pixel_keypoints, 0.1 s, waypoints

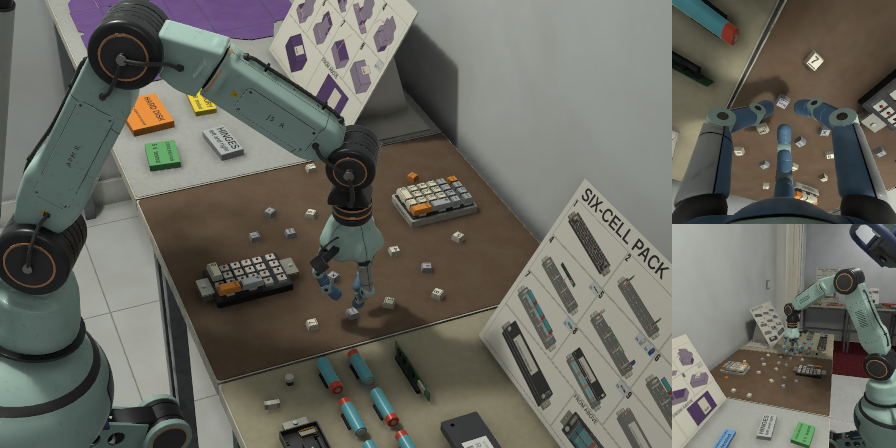R 23 106 1754, 0 80 60, -46 -54 71, 27, tips 0 -22 146, 19 11 147, -19 11 146. Base. Camera 1199, 1 -80 -61

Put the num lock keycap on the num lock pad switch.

R515521506523624505508596507t500499501i500500500m499500500 B500500500
